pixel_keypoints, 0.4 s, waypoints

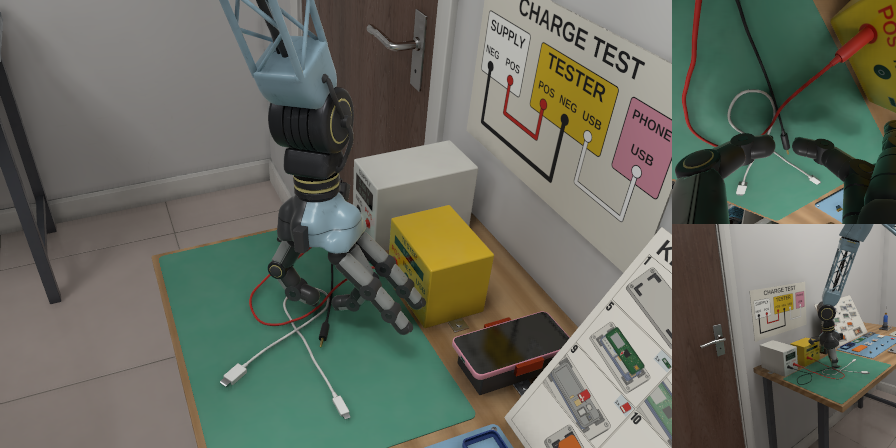R -14 114 936, 6 88 46, 92 13 -37, 20, tips 0 -23 158, 30 125 157, 0 20 160, -30 125 157. Camera 692, 0 -80 -60

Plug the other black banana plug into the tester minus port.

R484518506480625505502630507t500500500i500499500m500500500r500500500
